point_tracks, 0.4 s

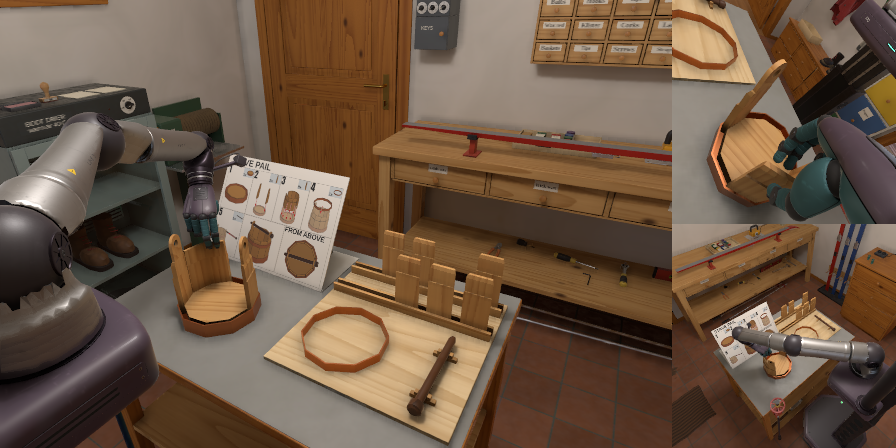R -301 40 1080, 4 91 42, 18 41 -89, 23, tips 15 28 124, 23 66 125, 6 66 125, -10 41 65, -22 40 58. Base. Camera 669, -3 -89 -46
0: (204.6, 193.6, 1.030)
1: (213.3, 235.3, 1.100)
2: (212.1, 243.0, 1.061)
3: (0.015, 0.028, 0.124)
4: (0.023, 0.066, 0.125)
5: (0.006, 0.066, 0.125)
6: (-0.010, 0.041, 0.065)
7: (-0.022, 0.040, 0.058)
base: (0.000, 0.000, 0.000)

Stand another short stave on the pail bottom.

0: (232.8, 166.8, 0.979)
1: (237.7, 212.7, 1.048)
2: (244.2, 218.7, 1.014)
7: (-0.021, 0.039, 0.060)
